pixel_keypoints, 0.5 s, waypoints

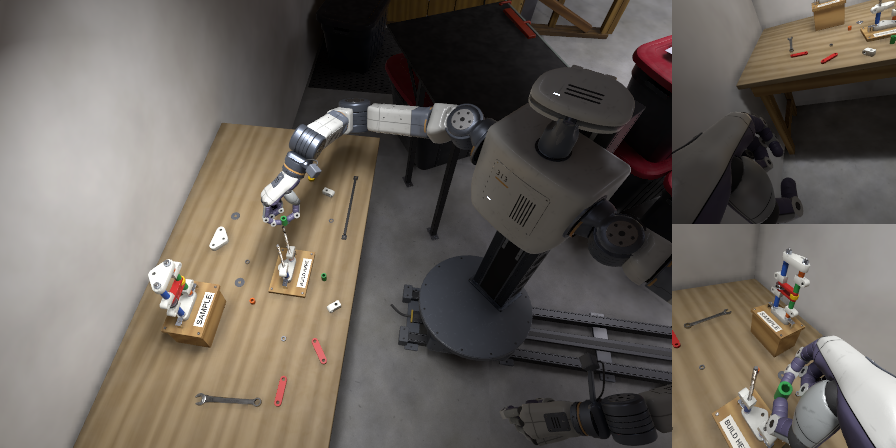R -138 -1 1127, 13 82 56, -94 28 -20, 5, tips 18 30 107, 19 57 109, 6 45 63, -10 42 56, -22 42 51. L 398 398 940, -7 25 97, 97 -19 12, 16, tips 18 -26 107, 17 -68 108, 6 -44 74, -10 -40 66, -21 -39 59. Base. Camera 1157, -4 -56 -83

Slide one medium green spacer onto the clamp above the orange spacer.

R436441506448499505442502506t500504497i502490494m500500500r500500501l500500500 L710785500686767500674772500t500500500i501500500m500500499r500500500l500500500 B500500500
